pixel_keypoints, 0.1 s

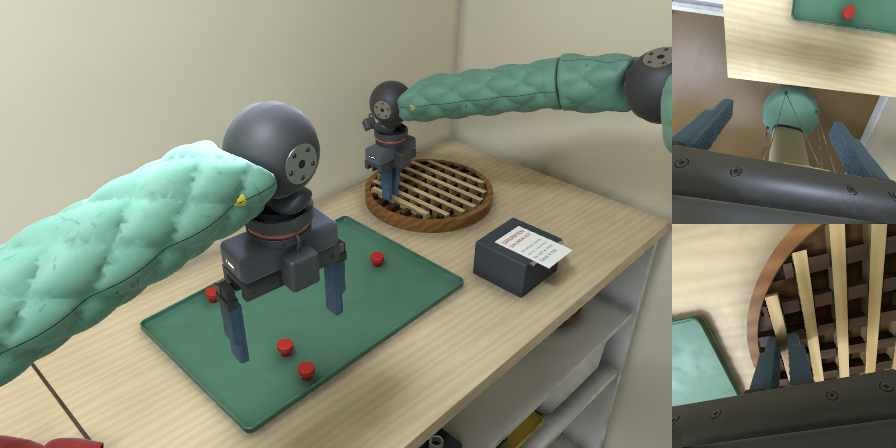R 119 -69 1435, 4 84 54, 73 -39 56, 11. L -51 108 708, 4 84 54, 81 -34 48, 110. Camera 769, -4 -84 -54

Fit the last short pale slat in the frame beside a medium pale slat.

R553378500545458497560446503 L443510500
